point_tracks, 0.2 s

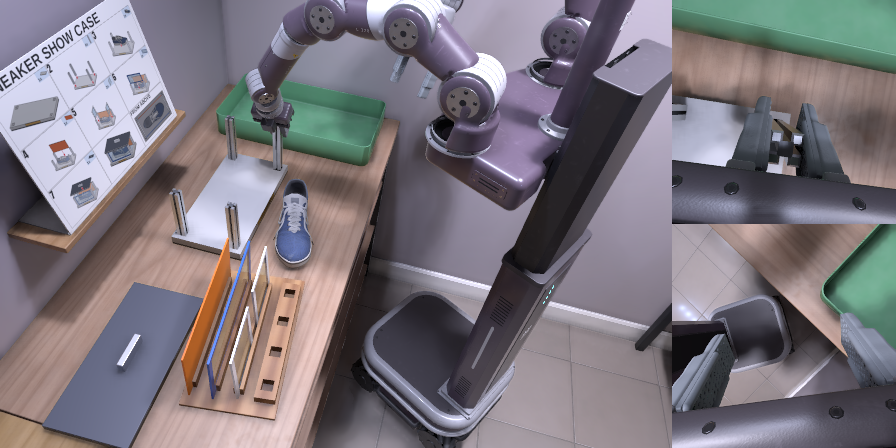R 190 -361 1367, -36 84 41, -61 -54 57, 94. L -152 -253 1412, 7 27 96, 96 23 -14, 24. Base. Camera 993, 7 -70 -71
0: (428.2, 38.9, 1.318)
1: (423.7, 93.0, 1.335)
2: (393.3, 75.7, 1.400)
10: (269.8, 106.9, 1.297)
11: (286.3, 130.4, 1.409)
12: (270.6, 127.0, 1.415)
base: (0.000, 0.000, 0.000)

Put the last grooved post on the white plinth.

10: (270.2, 110.8, 1.305)
11: (282.1, 132.9, 1.419)
12: (275.1, 131.3, 1.421)
